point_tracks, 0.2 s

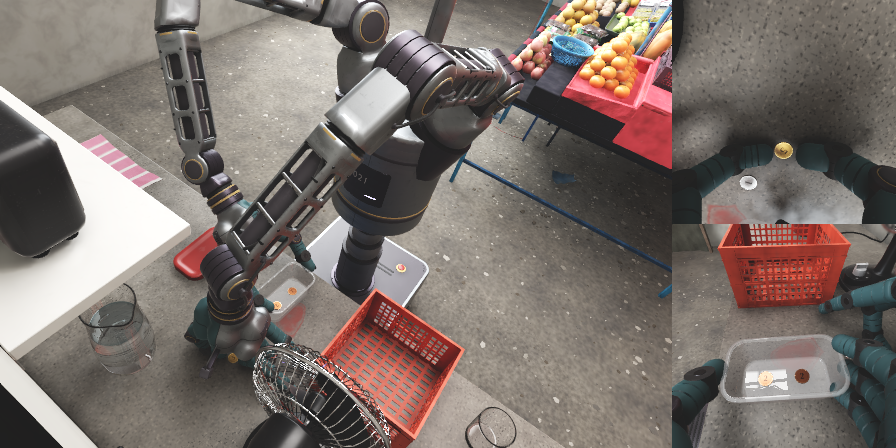R -136 153 1070, 53 84 15, -64 50 -59, 153, tips 0 -94 231, 37 77 235, 0 88 234, -37 81 234. L -238 311 984, -16 66 74, -95 -30 6, 27, tips 0 29 208, 37 -164 206, 0 -26 210, -37 -164 206. Camera 969, 15 -66 -74
0: (254.6, 244.1, 1.052)
1: (304.3, 264.4, 1.121)
2: (255.4, 304.9, 1.019)
3: (0.000, -0.094, 0.231)
4: (0.037, 0.077, 0.235)
5: (0.000, 0.088, 0.234)
6: (-0.037, 0.081, 0.234)
10: (231.0, 333.2, 0.895)
11: (222.5, 354.1, 0.985)
12: (241.6, 360.6, 0.982)
13: (0.000, 0.029, 0.208)
14: (0.037, -0.164, 0.206)
15: (0.000, -0.026, 0.210)
16: (-0.037, -0.164, 0.206)

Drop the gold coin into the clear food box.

0: (254.6, 244.1, 1.052)
1: (302.4, 266.1, 1.116)
2: (257.6, 303.0, 1.023)
3: (0.000, -0.087, 0.232)
5: (0.000, 0.081, 0.235)
6: (-0.037, 0.079, 0.235)
10: (231.6, 333.5, 0.898)
11: (224.7, 354.9, 0.988)
12: (241.1, 360.5, 0.985)
13: (0.000, 0.026, 0.208)
15: (0.000, -0.022, 0.210)
